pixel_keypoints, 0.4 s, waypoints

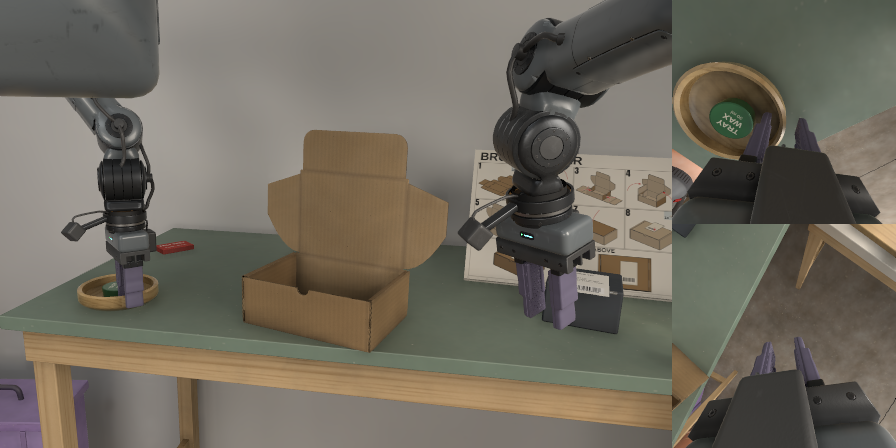R 251 101 644, 21 91 36, 54 20 -82, 30. L -362 127 961, -2 97 23, 58 20 -79, 36. Base. Camera 376, 2 -97 -23

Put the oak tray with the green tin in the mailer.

R702489500693617501729637501 L291511501297612516294606487 B500500500
